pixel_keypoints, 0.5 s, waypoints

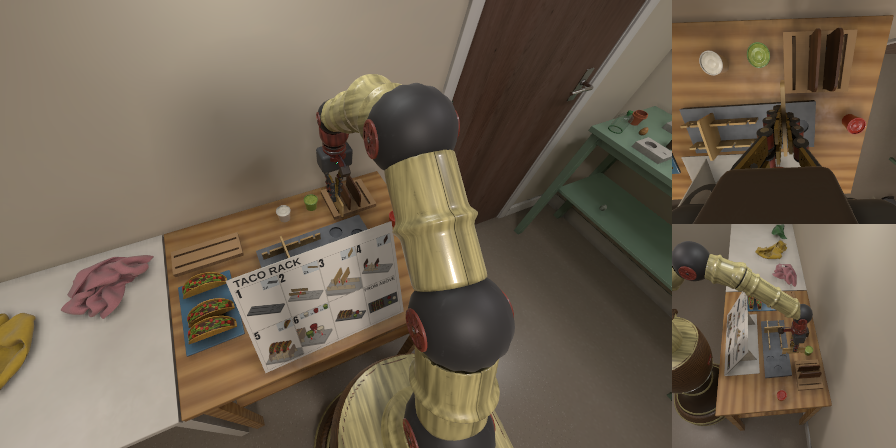R -3 -99 973, 1 59 81, 92 -32 23, 5. Base. Camera 888, 0 -60 -80

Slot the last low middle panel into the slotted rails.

R464472451464512457470509455 B500500500
